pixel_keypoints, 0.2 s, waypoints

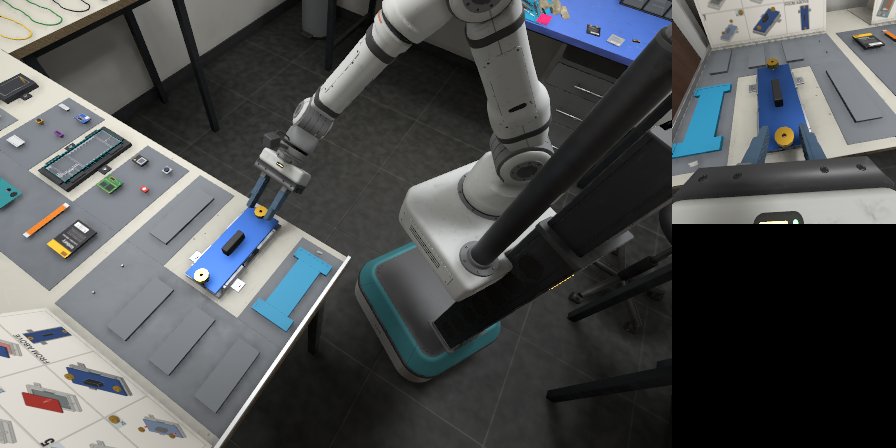R -165 -34 774, -53 84 16, -79 -55 28, 41. Base. Camera 700, 7 -52 -85

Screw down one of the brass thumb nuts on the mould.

R452406497435487500415465500 B500500500
